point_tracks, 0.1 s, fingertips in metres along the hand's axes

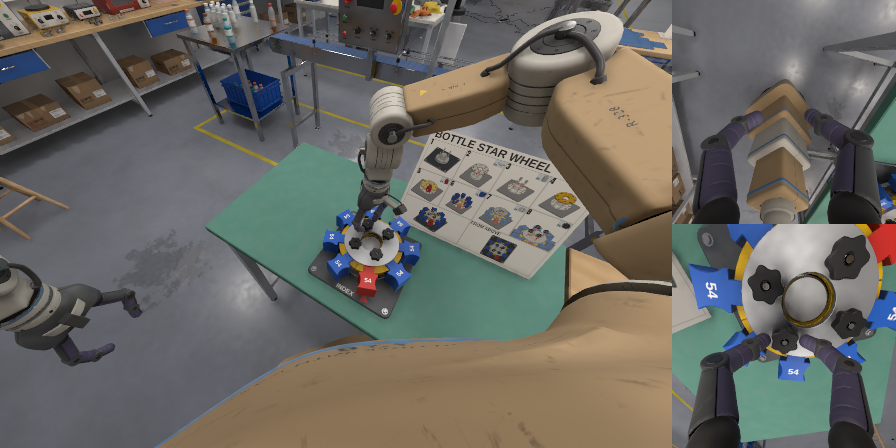R 91 -4 624, 0 58 81, -77 52 -37, 33, tips 0 -24 144, 0 26 146. L -412 202 428, 0 58 82, 29 -78 55, 47, tips 0 32 146, 0 -32 146. Base. Head -17 54. Camera 619, 0 -58 -82
0: (373.5, 191.6, 0.527)
1: (374.3, 216.8, 0.634)
2: (360.6, 226.5, 0.615)
3 thumb: (0.000, -0.024, 0.144)
4 index: (0.000, 0.026, 0.146)
10: (56.2, 312.8, 0.330)
11: (133.6, 310.9, 0.447)
12: (104.5, 347.7, 0.410)
13 thumb: (0.000, 0.032, 0.146)
14 index: (0.000, -0.032, 0.146)
base: (0.000, 0.000, 0.000)
head: (-0.301, 0.950)

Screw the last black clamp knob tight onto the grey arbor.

0: (373.8, 191.8, 0.527)
1: (370.6, 214.7, 0.639)
2: (364.4, 229.1, 0.610)
3 thumb: (0.000, -0.026, 0.145)
4 index: (0.000, 0.025, 0.146)
10: (56.1, 312.9, 0.330)
11: (133.6, 311.0, 0.447)
12: (104.4, 347.8, 0.409)
head: (-0.299, 0.950)
